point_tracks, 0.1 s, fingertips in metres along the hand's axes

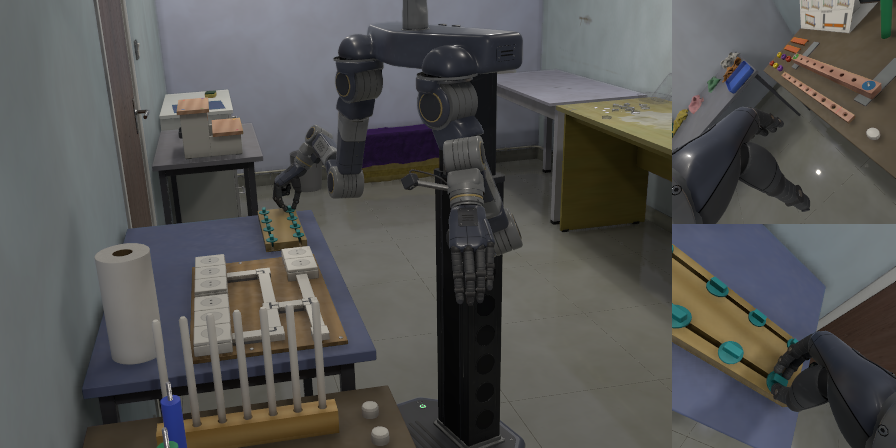R -151 -58 2430, 6 94 32, -98 11 -16, 12, tips 15 33 124, 24 60 126, 6 59 125, -10 40 66, -21 39 60. L 224 107 1361, 6 95 32, 8 -33 94, 96, tips 15 12 123, 21 -106 124, 4 -106 125, -13 -107 122, -28 -104 102. Base. Camera 772, -6 -94 -33
0: (285.0, 168.7, 2.391)
1: (292.9, 204.4, 2.432)
2: (283.0, 205.5, 2.427)
3 thumb: (0.015, 0.033, 0.124)
4 index: (0.024, 0.060, 0.126)
5 middle: (0.006, 0.059, 0.125)
6 ring: (-0.010, 0.040, 0.066)
7 little: (-0.021, 0.039, 0.060)
10: (459.8, 219.1, 1.322)
11: (457.6, 270.1, 1.415)
12: (462.6, 296.0, 1.306)
13 thumb: (0.015, 0.012, 0.123)
14 index: (0.021, -0.106, 0.124)
15 middle: (0.004, -0.106, 0.125)
16 ring: (-0.013, -0.107, 0.122)
17 little: (-0.028, -0.104, 0.102)
base: (0.000, 0.000, 0.000)

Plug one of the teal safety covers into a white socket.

0: (285.0, 168.8, 2.391)
1: (292.8, 204.5, 2.432)
2: (283.1, 205.6, 2.427)
3 thumb: (0.015, 0.031, 0.124)
4 index: (0.023, 0.059, 0.125)
5 middle: (0.006, 0.056, 0.125)
10: (459.7, 219.1, 1.322)
11: (457.6, 270.0, 1.415)
12: (462.5, 296.0, 1.306)
